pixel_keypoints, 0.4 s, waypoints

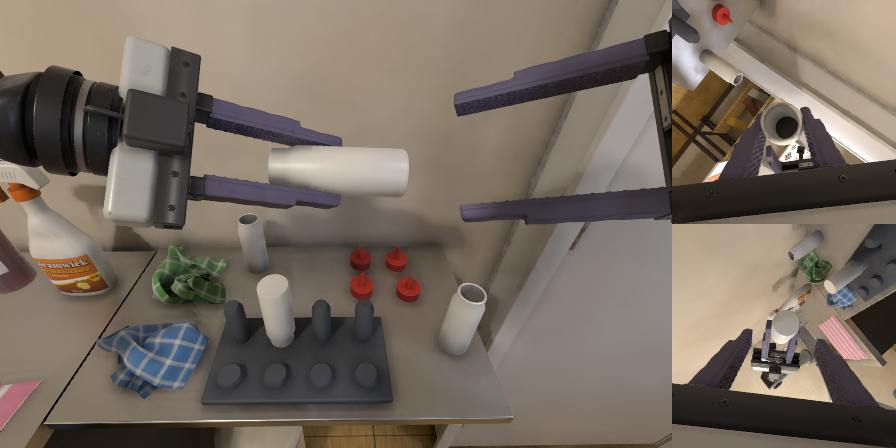R 114 -56 255, -88 7 47, 0 99 -14, 83. L -11 -50 300, 88 9 47, 4 -99 12, 45. Base. Head 0 37. Camera 1377, 0 -80 -60

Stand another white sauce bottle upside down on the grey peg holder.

R837350500 L352385493489376492489466490 B500500500
